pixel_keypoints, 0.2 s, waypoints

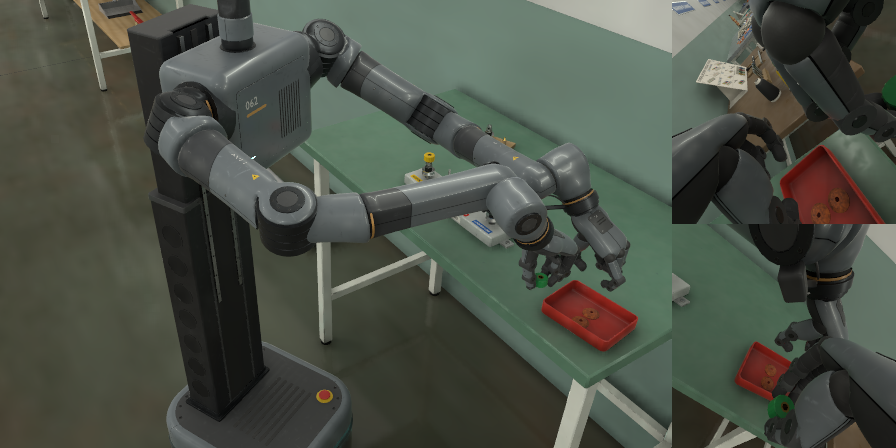R 366 97 1213, 1 81 58, 88 -28 38, 19, tips 17 27 124, 25 62 125, 6 62 124, -14 43 56. L 486 99 1274, 12 76 63, -61 -44 65, 24, tips 17 -18 108, 26 -74 109, 6 -44 75, -13 -40 66. Base. Camera 946, -1 -81 -58

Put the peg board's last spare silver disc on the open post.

R714498500697582502707576498t501514497i499490497m500497499r500500500 L769477479748543483772562479t499500500i500499500m500500500r500500500 B500500500
